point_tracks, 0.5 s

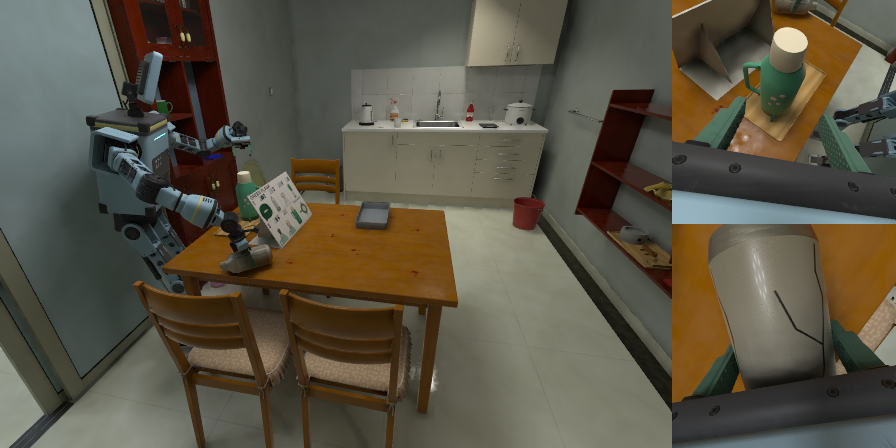R -385 159 1471, 26 80 54, 50 37 -79, 90. L -567 -421 1991, 20 88 -43, -98 13 -17, 80. Base. Camera 1564, -3 -90 -44
0: (237.9, 237.8, 1.407)
1: (245.6, 253.2, 1.514)
2: (252.7, 264.3, 1.428)
10: (240.0, 138.3, 2.042)
11: (232.9, 154.4, 1.982)
12: (249.9, 152.8, 1.999)
base: (0.000, 0.000, 0.000)

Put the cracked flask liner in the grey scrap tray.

0: (236.4, 230.7, 1.391)
1: (244.8, 247.5, 1.494)
2: (251.0, 256.9, 1.418)
